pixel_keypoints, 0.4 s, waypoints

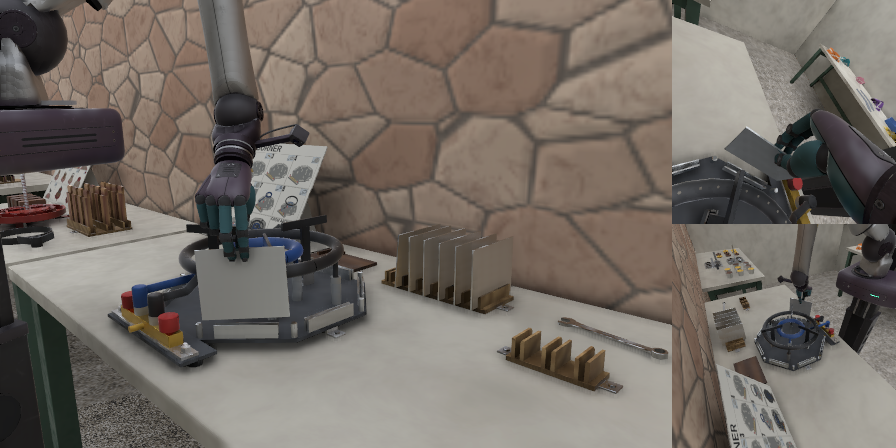R -144 40 801, 2 99 14, -4 14 -99, 0, tips 15 42 124, 24 55 125, 5 55 126, -10 42 56, -22 42 51. Base. Camera 1189, -2 -98 -22

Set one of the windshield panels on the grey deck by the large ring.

R399420501405539501402542501t502518493i498492497m500491496r500500500l501500500 B500500500
